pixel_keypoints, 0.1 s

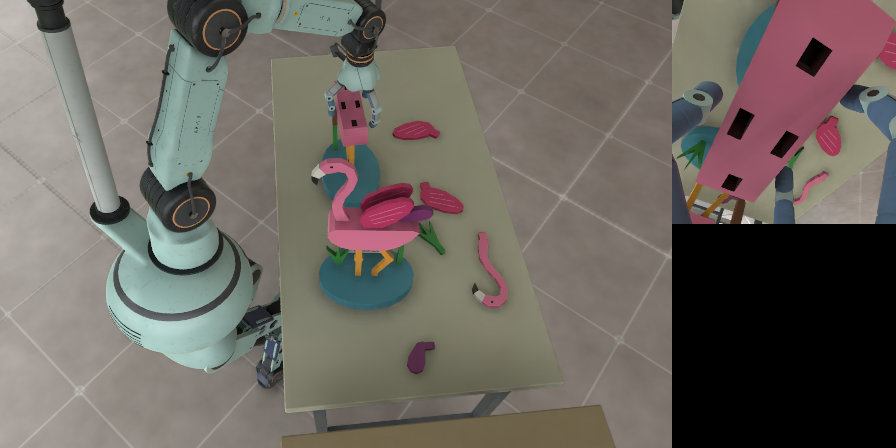R 51 -278 1302, 0 55 83, 99 -11 8, 100, tips 0 -62 147, 49 29 147, -49 28 146. Base. Camera 1201, -1 -54 -84

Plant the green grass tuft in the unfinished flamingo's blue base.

R522267499497330499544322498t500506500i500499500m501500500 B500500500
